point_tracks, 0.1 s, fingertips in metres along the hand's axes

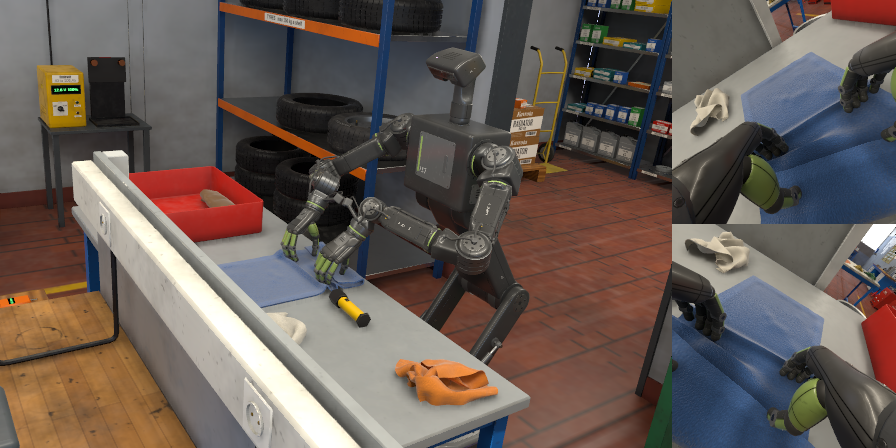R -94 92 1988, 8 96 25, -85 20 -50, 50, tips 15 15 124, 21 79 125, 4 81 124, -12 83 121, -28 82 109. L -13 141 1877, -10 84 53, 85 -20 48, 53, tips 15 -12 124, 21 -79 125, 4 -81 125, -12 -83 121, -28 -82 109. Base. Camera 1670, 8 -93 -36
0: (300.0, 215.0, 1.958)
1: (313.8, 251.2, 2.005)
2: (293.4, 256.3, 1.970)
3 thumb: (0.015, 0.015, 0.124)
4 index: (0.021, 0.079, 0.125)
5 middle: (0.004, 0.081, 0.124)
6 ring: (-0.012, 0.083, 0.121)
7 little: (-0.028, 0.082, 0.109)
10: (334.5, 237.5, 1.813)
11: (341.3, 269.8, 1.894)
12: (319.3, 276.0, 1.859)
13 thumb: (0.015, -0.012, 0.124)
14 index: (0.021, -0.079, 0.125)
15 middle: (0.004, -0.081, 0.125)
16 ring: (-0.012, -0.083, 0.121)
17 little: (-0.028, -0.082, 0.109)
base: (0.000, 0.000, 0.000)

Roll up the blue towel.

0: (300.9, 215.7, 1.960)
1: (316.2, 251.4, 2.011)
2: (292.6, 257.5, 1.971)
3 thumb: (0.015, 0.010, 0.124)
4 index: (0.021, 0.083, 0.125)
5 middle: (0.004, 0.091, 0.125)
6 ring: (-0.012, 0.090, 0.122)
7 little: (-0.028, 0.086, 0.109)
10: (335.9, 238.6, 1.815)
11: (343.8, 270.2, 1.899)
12: (319.0, 277.1, 1.859)
13 thumb: (0.015, -0.010, 0.125)
14 index: (0.021, -0.083, 0.125)
15 middle: (0.004, -0.092, 0.126)
16 ring: (-0.012, -0.090, 0.121)
17 little: (-0.028, -0.086, 0.109)
